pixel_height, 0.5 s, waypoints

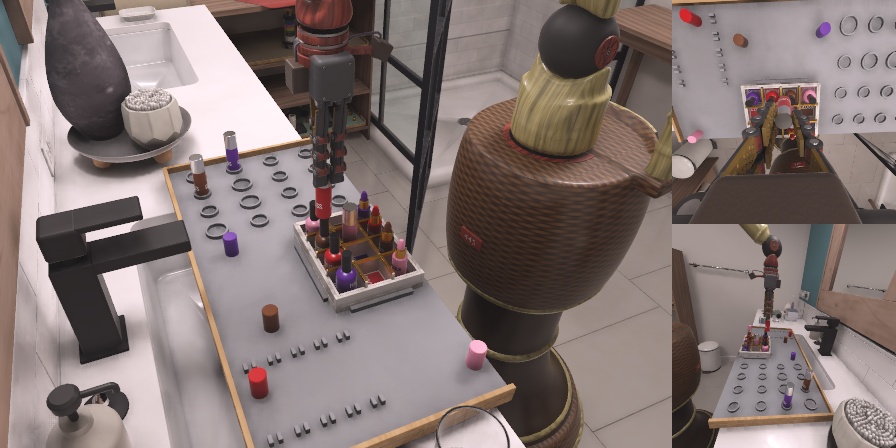R -18 432 673, -1 100 0, -39 -1 92, 23. Base. Camera 648, 0 63 78, 100 0 0

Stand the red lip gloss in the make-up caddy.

R375207178500500499495 B500500500
